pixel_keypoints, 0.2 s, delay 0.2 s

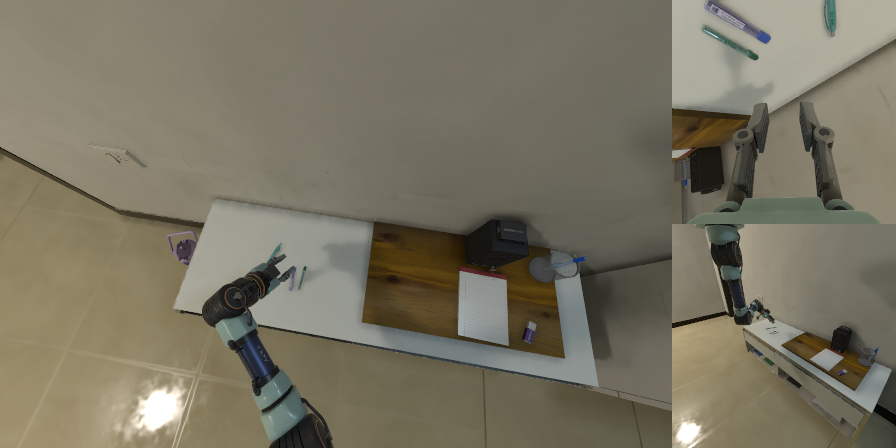R -148 119 750, 35 -22 91, -63 -77 6, 32. Base. Camera 865, 0 -36 -93

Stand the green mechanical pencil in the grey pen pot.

R396586560429568550416555558 B500500500
